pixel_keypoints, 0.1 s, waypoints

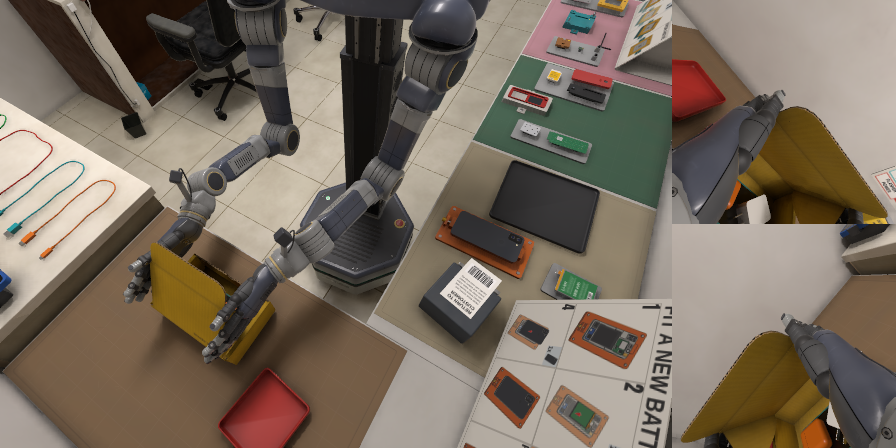R -311 114 684, 43 79 -44, -89 44 -8, 29, tips 58 103 74, 26 140 101, 4 153 102, -18 145 97, -41 124 83. L -252 144 664, -100 5 7, -2 -91 40, 29, tips 56 -104 74, 26 -143 97, 4 -153 102, -18 -145 97, -40 -124 84. Base. Camera 1639, -5 -50 -86

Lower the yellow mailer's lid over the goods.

R337517538368573549348588536t495501503i500503496m500500501l502494506 L437611539382587550375617544t497500502m500500500l501507507 B500500500
